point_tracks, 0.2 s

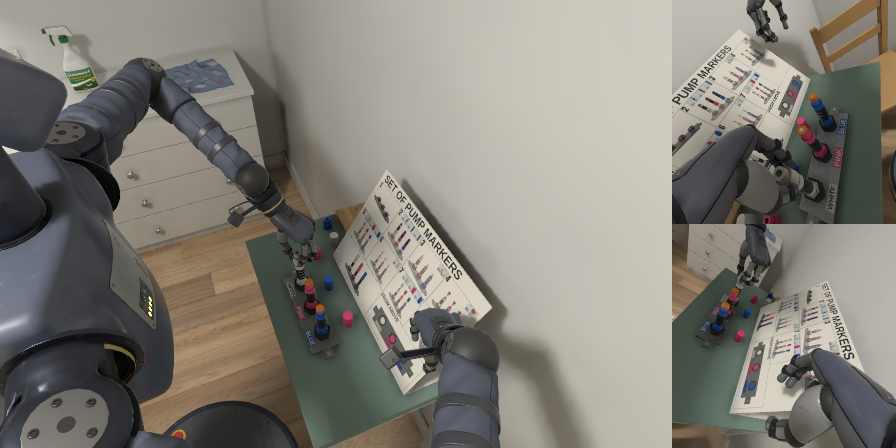R 160 231 772, 3 68 73, -8 -73 68, 45, tips 15 16 124, 23 77 125, 6 77 125, -10 40 66, -22 40 60. L -91 81 1021, 2 72 69, -91 -27 32, 17, tips 15 -28 124, 24 -58 126, 6 -62 125, -10 -43 56, -22 -42 51. Camera 929, -3 -68 -73
0: (431.5, 315.4, 0.684)
1: (426.5, 366.8, 0.750)
2: (418.6, 333.3, 0.795)
3: (0.015, 0.016, 0.124)
4: (0.023, 0.077, 0.125)
5: (0.006, 0.077, 0.125)
6: (-0.010, 0.040, 0.066)
7: (-0.022, 0.040, 0.060)
10: (292.7, 220.6, 0.938)
11: (290.7, 254.5, 1.027)
12: (304.0, 259.1, 1.015)
13: (0.015, -0.028, 0.124)
14: (0.024, -0.058, 0.126)
15: (0.006, -0.062, 0.125)
16: (-0.010, -0.043, 0.056)
17: (-0.022, -0.042, 0.051)

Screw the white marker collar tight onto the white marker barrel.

0: (431.6, 315.3, 0.685)
1: (426.6, 366.7, 0.750)
2: (418.7, 333.2, 0.795)
4: (0.024, 0.076, 0.125)
6: (-0.010, 0.040, 0.065)
7: (-0.021, 0.039, 0.059)
10: (293.2, 220.7, 0.938)
11: (293.8, 255.0, 1.026)
12: (300.9, 258.6, 1.017)
13: (0.017, -0.050, 0.117)
14: (0.021, -0.044, 0.120)
15: (0.006, -0.054, 0.122)
16: (-0.011, -0.043, 0.056)
17: (-0.021, -0.042, 0.051)
